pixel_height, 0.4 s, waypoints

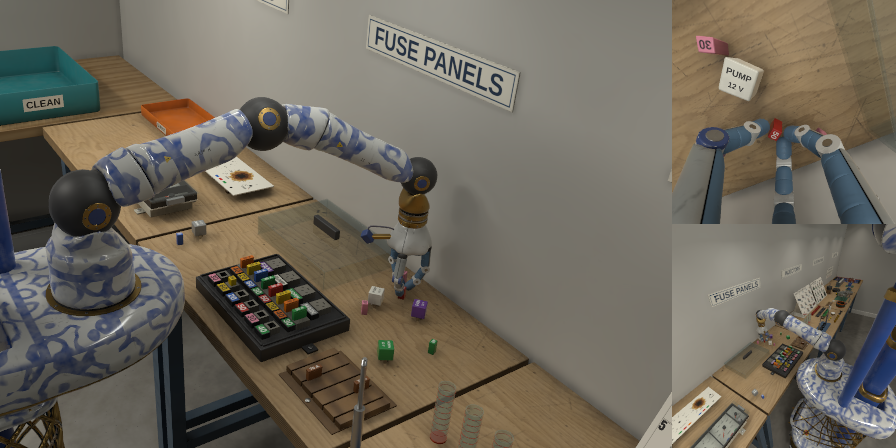R 201 845 1314, 0 100 0, 40 0 91, 13, tips 0 -27 146, 7 4 147, -8 4 147. Base. Camera 874, 3 48 88, 100 -7 0

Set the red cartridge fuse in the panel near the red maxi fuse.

R403283030500500500487t500504500i496498499m505498499 B500500500
